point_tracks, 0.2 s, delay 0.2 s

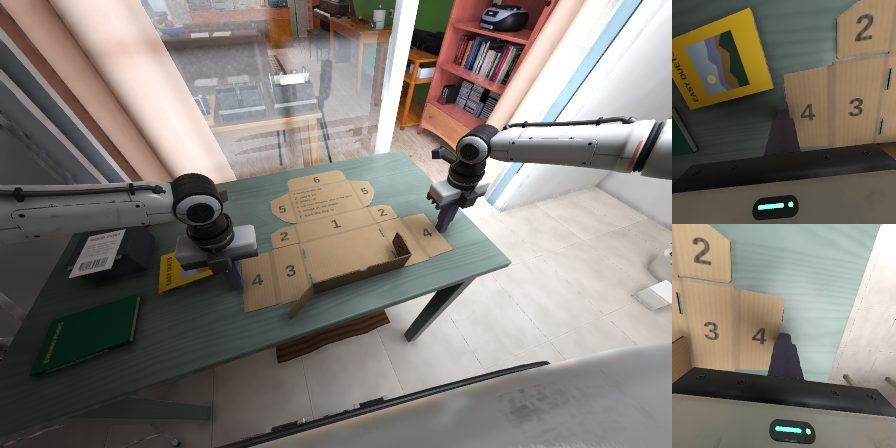R 299 10 637, 8 64 76, 95 -28 14, 0. L -229 139 523, -8 68 73, 95 -18 27, 0. Base. Head -12 49. Camera 1297, 0 -66 -75
0: (454.0, 195.4, 0.546)
1: (437.2, 227.4, 0.636)
2: (443.4, 225.4, 0.639)
10: (222.2, 252.4, 0.436)
11: (241.4, 281.4, 0.526)
12: (232.3, 283.5, 0.520)
base: (0.000, 0.000, 0.000)
head: (-0.209, 0.849)

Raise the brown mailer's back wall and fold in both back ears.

0: (452.9, 191.3, 0.531)
1: (435.4, 224.7, 0.622)
2: (441.7, 222.7, 0.625)
10: (224.1, 246.1, 0.425)
11: (244.3, 276.4, 0.516)
12: (235.1, 278.6, 0.511)
head: (-0.211, 0.849)
